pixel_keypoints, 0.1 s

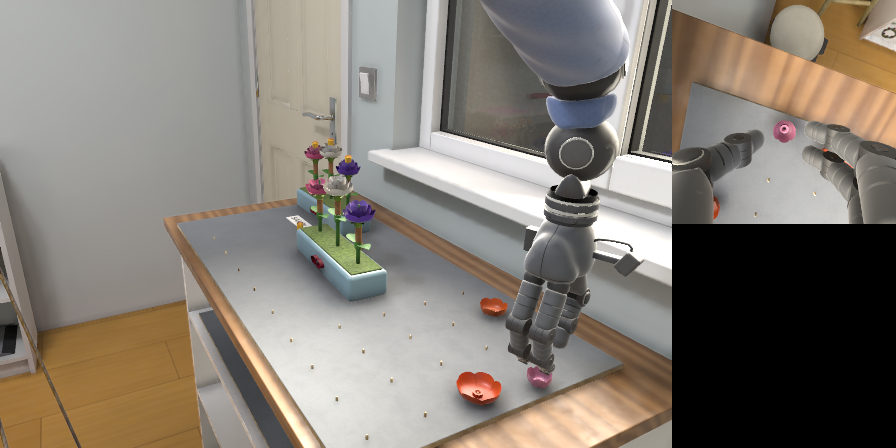R 281 159 699, 0 94 35, -73 24 -64, 43, tips 0 -34 177, 15 32 178, -15 32 178. Base. Camera 469, 0 -94 -35

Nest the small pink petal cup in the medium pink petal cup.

R723556502720666500699691504t500500500i500500500m500500500 B500500500
